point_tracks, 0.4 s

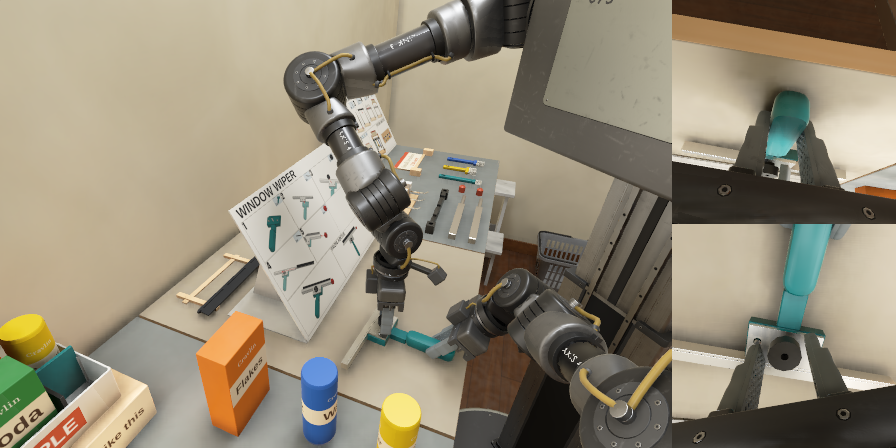R 100 192 780, -2 86 50, -7 50 -86, 38. L 193 234 745, -51 56 65, -48 44 -76, 25. Base. Camera 594, 2 -86 -51
0: (390.0, 270.8, 0.719)
1: (383.8, 308.6, 0.805)
2: (385.1, 329.2, 0.755)
10: (482.7, 319.6, 0.667)
11: (431.9, 353.0, 0.728)
12: (438.5, 336.9, 0.762)
base: (0.000, 0.000, 0.000)

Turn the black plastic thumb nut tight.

0: (389.9, 270.8, 0.719)
1: (384.2, 315.1, 0.789)
2: (384.6, 322.2, 0.771)
10: (483.0, 319.7, 0.667)
11: (433.9, 348.7, 0.737)
12: (437.0, 341.1, 0.753)
